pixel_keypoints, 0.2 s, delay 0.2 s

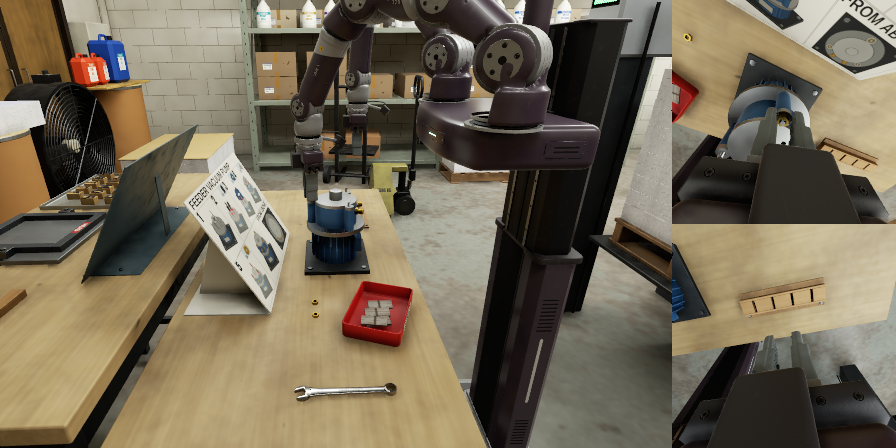R 68 -241 1314, 0 92 40, -3 -40 92, 20. L -66 -77 1045, 1 92 40, -29 -38 88, 20. Base. Camera 534, -1 -92 -40

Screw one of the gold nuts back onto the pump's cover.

R520334500520392500519388500 L472387501467453491481456511 B500500500
